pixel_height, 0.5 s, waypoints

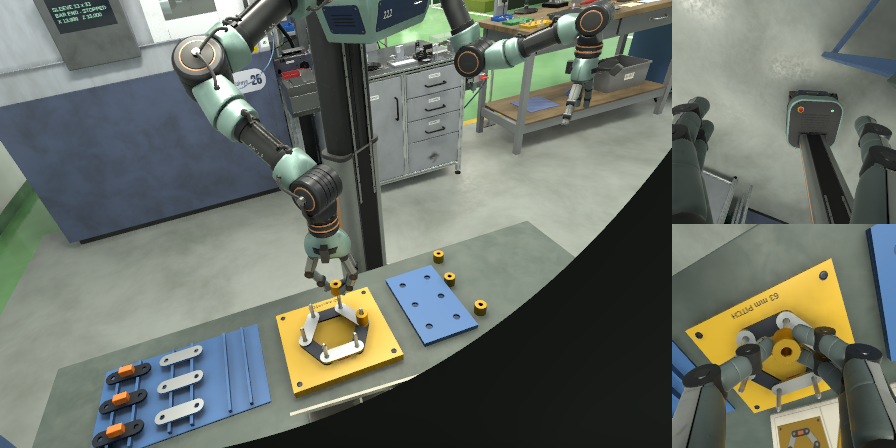R -82 581 597, 0 100 0, 100 0 -9, 16, tips 0 -17 145, 12 15 146, -12 16 147. L 602 470 1067, 0 100 0, -65 0 -76, 126, tips 0 75 145, 12 -74 147, -12 -74 147. Base. Camera 680, -8 58 81, 99 14 0

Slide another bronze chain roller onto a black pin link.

R335288084500500500486t500509496i500493498m500492498 L574110210500500500500 B500499500
